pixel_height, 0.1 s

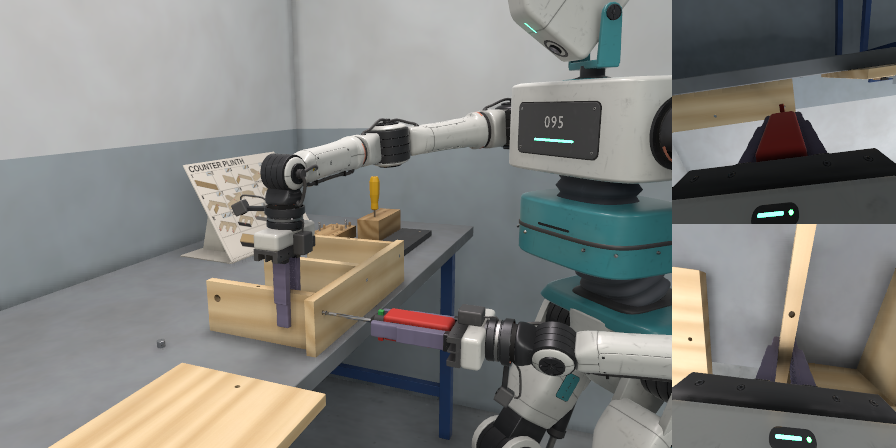R -96 369 922, -2 100 0, 45 1 90, 18. L 69 352 843, -91 -1 42, -42 1 -91, 42. Base. Camera 420, -1 21 98, 100 3 0

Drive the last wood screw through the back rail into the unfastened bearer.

R295318050501497498483 L377320069498500499490 B500500500
